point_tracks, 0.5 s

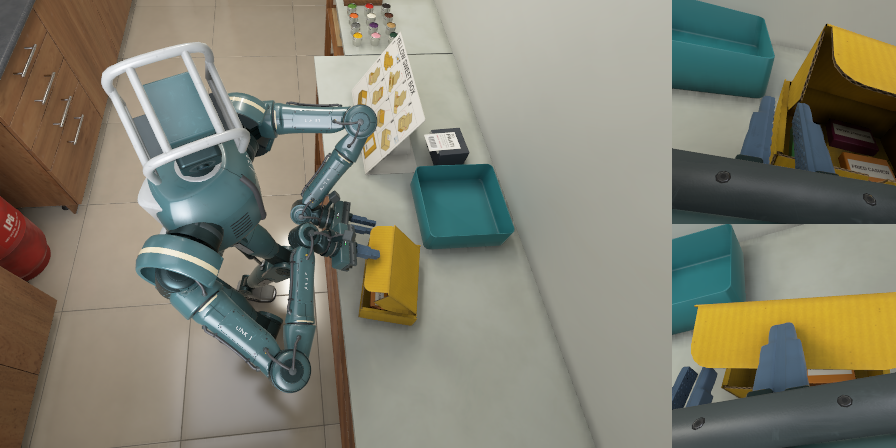R 101 80 1055, 85 23 46, 4 86 -51, 0. L 103 10 1172, 97 21 13, -11 84 -53, 18. Base. Camera 1142, 6 -49 -87
0: (334.3, 243.8, 1.000)
1: (372.9, 250.0, 1.061)
2: (373.6, 256.8, 1.050)
10: (330.5, 217.7, 1.156)
11: (369.8, 231.9, 1.162)
12: (370.7, 221.0, 1.182)
base: (0.000, 0.000, 0.000)

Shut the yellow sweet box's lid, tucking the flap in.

0: (334.4, 243.3, 1.002)
1: (372.9, 249.6, 1.063)
2: (373.5, 256.4, 1.052)
10: (363.2, 188.5, 1.166)
11: (392.0, 216.7, 1.188)
12: (397.9, 206.2, 1.197)
